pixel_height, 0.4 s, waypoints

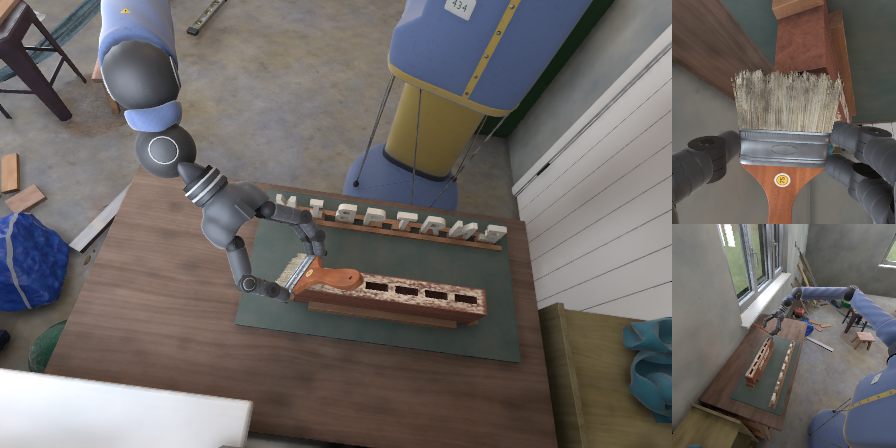R -19 560 197, 69 58 -43, 53 0 85, 70, tips 0 -46 176, 15 46 178, -15 46 178. Base. Camera 736, 8 89 45, 100 -8 0

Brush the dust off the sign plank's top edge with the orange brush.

R296268177500500500485t500521496i500483497m500483497 B500500500
